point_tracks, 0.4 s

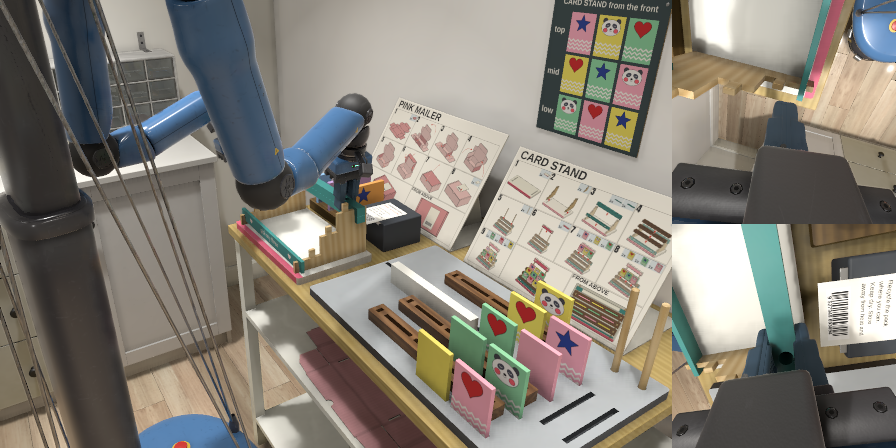R 21 -51 1317, -7 82 57, 85 -25 47, 21. L -223 -109 1426, 17 85 50, -83 40 -40, 0. Base. Camera 666, -1 -90 -44
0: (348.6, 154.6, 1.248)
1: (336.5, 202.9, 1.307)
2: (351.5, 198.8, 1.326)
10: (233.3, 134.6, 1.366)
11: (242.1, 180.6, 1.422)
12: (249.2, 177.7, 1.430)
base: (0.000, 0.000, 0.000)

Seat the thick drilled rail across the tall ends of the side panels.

0: (347.8, 161.6, 1.252)
1: (337.3, 209.2, 1.311)
2: (348.8, 206.1, 1.326)
10: (241.7, 157.9, 1.347)
11: (247.1, 204.1, 1.402)
12: (254.4, 201.5, 1.411)
